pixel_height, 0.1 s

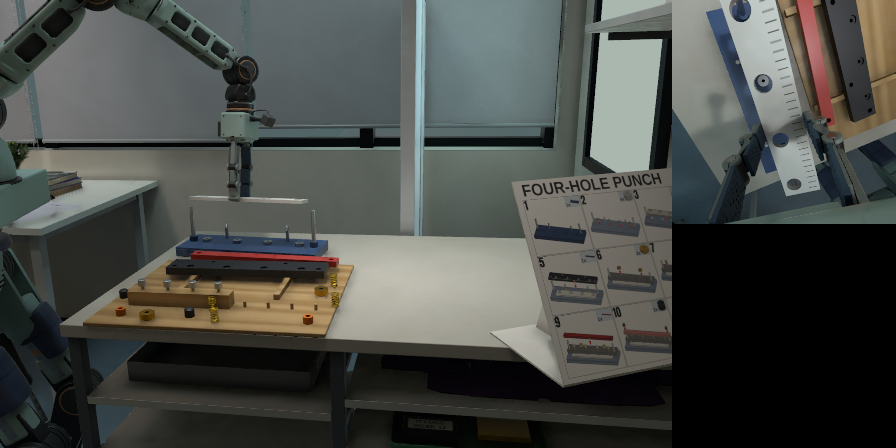R -235 282 1432, -4 99 -15, -24 -16 -96, 55. Base. Camera 439, -1 25 97, 100 2 0

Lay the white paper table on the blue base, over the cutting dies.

R240206118500500500490 B500500500
